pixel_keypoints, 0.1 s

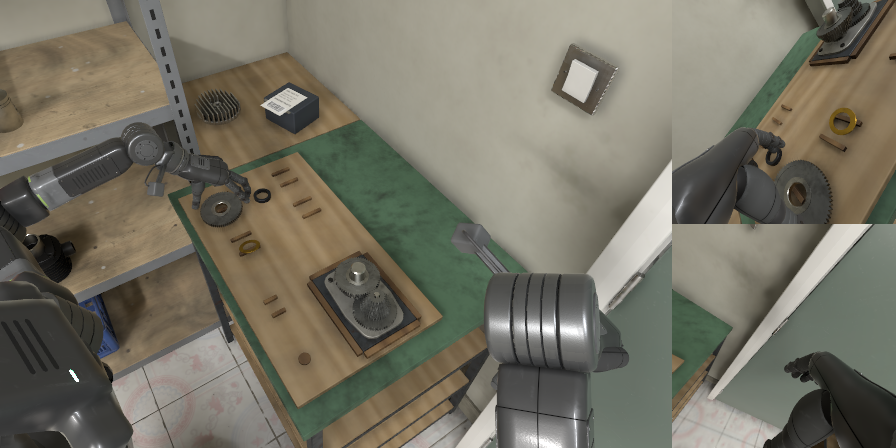R 235 154 527, -2 66 76, 89 -33 31, 96, tips 15 -12 123, 21 106 124, 4 106 125, -13 107 122, -28 104 102. L -265 -54 1061, 4 57 82, -98 18 -7, 96, tips 15 12 123, 24 -105 124, 7 -106 125, -10 -40 66, -22 -39 60. Base. Camera 842, 2 -65 -76

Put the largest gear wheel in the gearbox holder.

R747616499 L367413512357470512406458509t500500500i500500500m500499500r500500500l500500500 B500500500
